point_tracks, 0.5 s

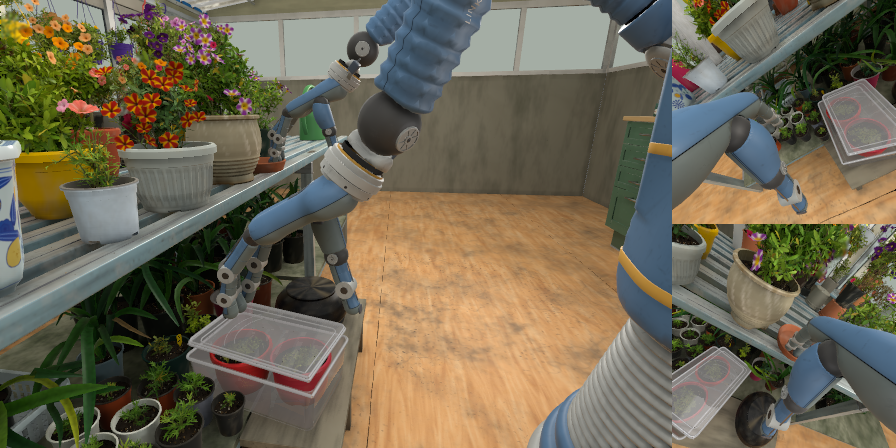R -82 -181 1013, -2 95 31, -97 -9 21, 154, tips 26 -17 196, 36 169 198, 7 168 200, -22 169 193. L -65 121 603, 1 95 30, 99 4 -16, 154, tips 26 17 196, 37 -167 198, 7 -168 200, -22 -169 194. Camera 712, -1 -95 -30
0: (305.1, 112.4, 0.977)
1: (335.9, 159.3, 0.995)
2: (275.9, 156.1, 1.032)
3: (0.026, -0.017, 0.196)
4: (0.036, 0.169, 0.198)
5: (0.007, 0.168, 0.200)
6: (-0.022, 0.169, 0.193)
10: (292.3, 227.4, 0.567)
11: (347.8, 300.6, 0.589)
12: (245.6, 293.0, 0.617)
13: (0.026, 0.017, 0.196)
14: (0.037, -0.167, 0.198)
15: (0.007, -0.168, 0.200)
16: (-0.022, -0.169, 0.194)

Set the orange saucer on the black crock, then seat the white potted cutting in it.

0: (278.6, 98.5, 0.988)
1: (310.0, 144.7, 1.006)
2: (251.4, 142.9, 1.042)
4: (0.037, 0.167, 0.198)
6: (-0.022, 0.168, 0.194)
10: (292.7, 227.3, 0.567)
11: (348.1, 300.5, 0.589)
12: (245.8, 292.8, 0.616)
